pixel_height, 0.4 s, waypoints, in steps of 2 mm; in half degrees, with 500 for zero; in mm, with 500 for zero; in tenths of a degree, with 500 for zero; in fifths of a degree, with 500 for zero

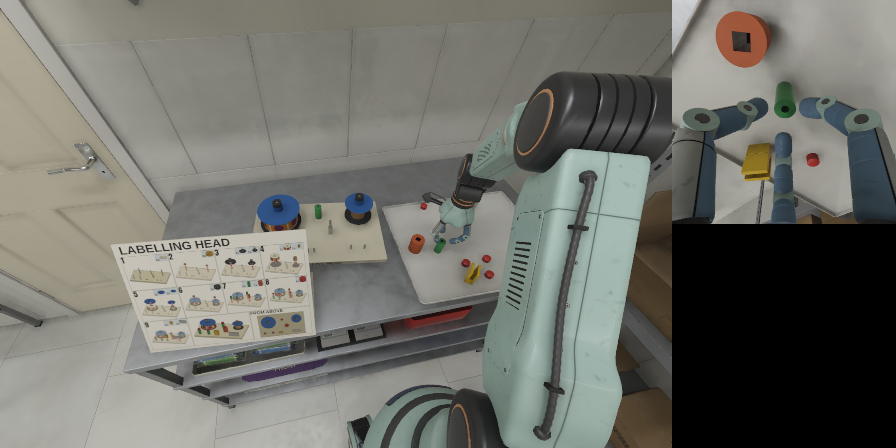R 336 640 497, 0 100 1, 90 0 43, 34, tips 0 -25 147, 22 12 146, -22 12 147. Base. Head -12 50. Camera 1564, 0 76 65, 100 0 0

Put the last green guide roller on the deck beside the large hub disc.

R439243441500500500499t500500500i501501500m501500500 B500500500
